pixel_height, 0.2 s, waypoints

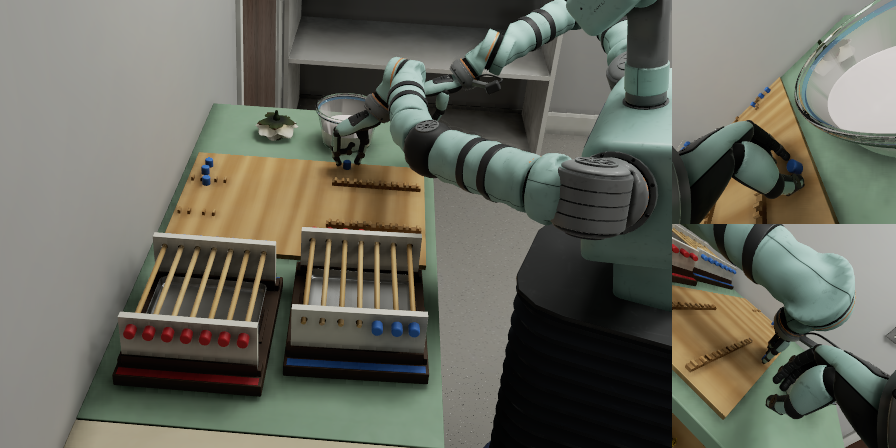R 205 798 1611, -23 96 -17, -97 -24 -1, 14, tips 13 26 105, 20 53 105, 6 53 105. L 62 861 1571, 0 100 0, 98 0 19, 14, tips 13 -21 105, 12 -58 106, 5 -36 62. Base. Camera 890, 2 54 84, 100 -4 0

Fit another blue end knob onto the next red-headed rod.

R420124092500500500501t500500500i500500500m500500500 L347160027500500500501t500500500i500499500m500500500 B500500500
